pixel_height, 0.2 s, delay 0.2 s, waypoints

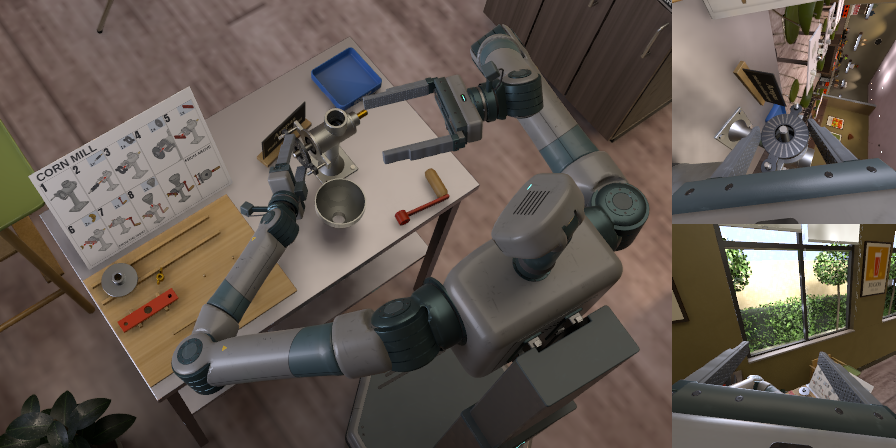R 122 1239 741, -97 9 -24, -21 27 94, 128. L -33 1744 964, 12 38 92, -29 -87 40, 87. Camera 1920, 3 91 41, 100 -4 0

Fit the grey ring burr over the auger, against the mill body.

R379128681500500500500 L299151177500501500490
